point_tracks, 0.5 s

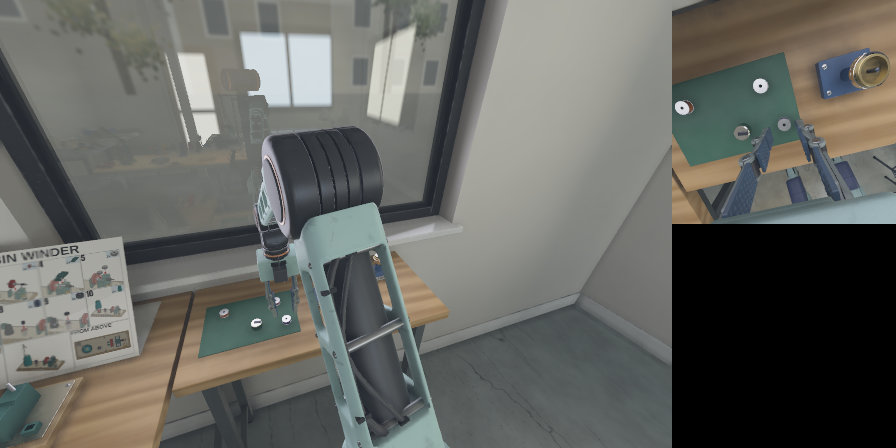R -143 228 690, 1 88 47, 95 -15 27, 41. Base. Camera 592, 0 -88 -48
0: (278.6, 271.1, 0.633)
1: (272.2, 308.0, 0.682)
2: (294.5, 302.7, 0.699)
base: (0.000, 0.000, 0.000)

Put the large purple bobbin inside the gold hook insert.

0: (278.9, 274.8, 0.639)
1: (272.4, 311.1, 0.687)
2: (294.6, 305.8, 0.704)
